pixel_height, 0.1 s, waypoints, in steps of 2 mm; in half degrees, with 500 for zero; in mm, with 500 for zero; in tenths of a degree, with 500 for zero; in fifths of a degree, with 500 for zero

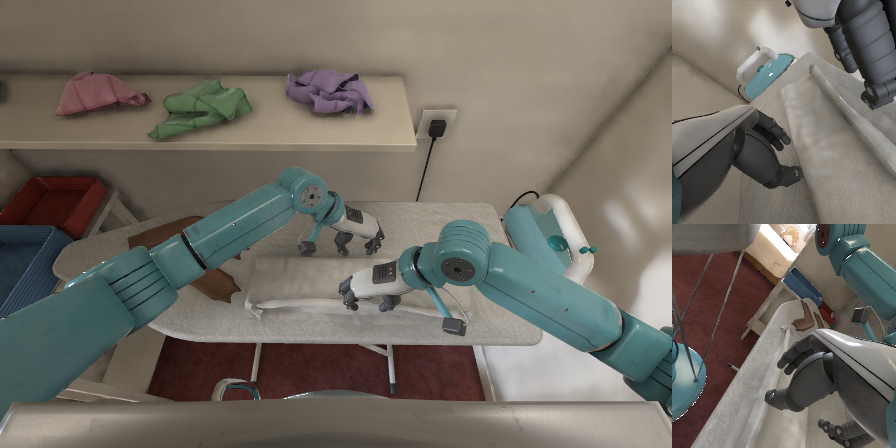R 61 540 202, 0 100 0, -99 0 15, 37, tips 15 21 125, 21 73 125, 4 73 125. L 47 569 337, 0 100 0, -99 0 -14, 37, tips 15 -21 124, 21 -73 126, 4 -73 125. Base. Head 0 54. Camera 1517, 0 81 58, 100 0 0

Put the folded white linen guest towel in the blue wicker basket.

R361308475500500500499t500500500m500500500 L359251468501498499500t500499500i500501500m500501500 B500499500 E503499
